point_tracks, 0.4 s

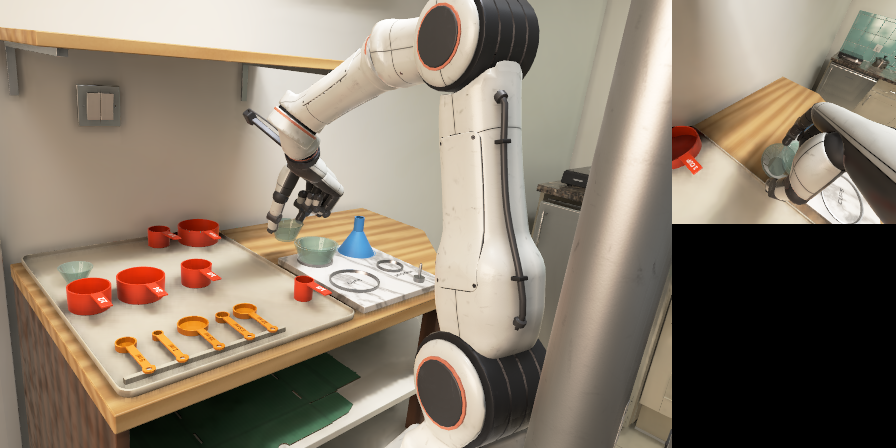R -103 -9 1123, -38 81 46, 56 -19 80, 45, tips 21 20 177, 21 110 178, 9 62 95, -14 59 84, -31 57 76. Base. Camera 1328, 9 -95 -30
0: (307.0, 171.6, 1.068)
1: (277.6, 221.8, 1.097)
2: (296.9, 216.1, 1.149)
3: (0.021, 0.020, 0.177)
4: (0.021, 0.110, 0.178)
5: (0.009, 0.062, 0.095)
6: (-0.014, 0.059, 0.084)
7: (-0.031, 0.057, 0.076)
base: (0.000, 0.000, 0.000)

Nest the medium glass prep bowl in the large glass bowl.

0: (337.7, 172.9, 1.080)
1: (310.5, 221.8, 1.117)
2: (324.7, 217.6, 1.156)
3: (0.021, 0.025, 0.177)
4: (0.022, 0.106, 0.178)
7: (-0.030, 0.058, 0.076)
